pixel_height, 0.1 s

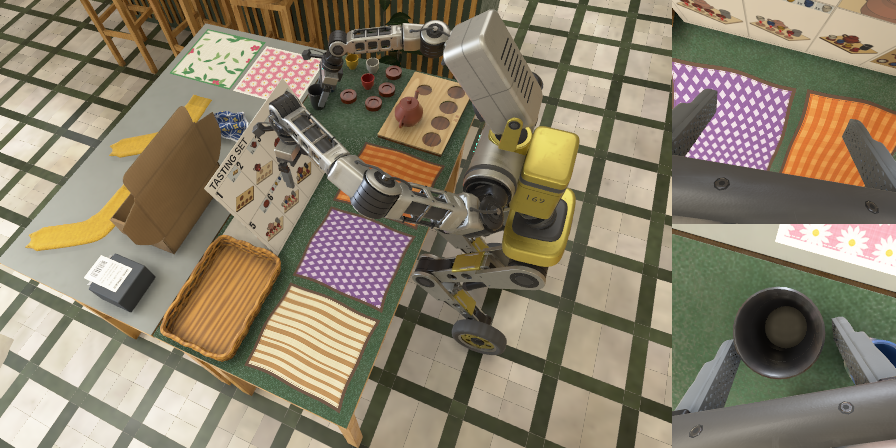R -161 1133 1217, -37 93 -3, -7 0 100, 80. L -187 966 774, 0 100 0, 41 0 91, 110. Base. Camera 1186, -8 85 52, 100 10 0

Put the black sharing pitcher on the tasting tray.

R319096039500500500500 L299166220 B500500500
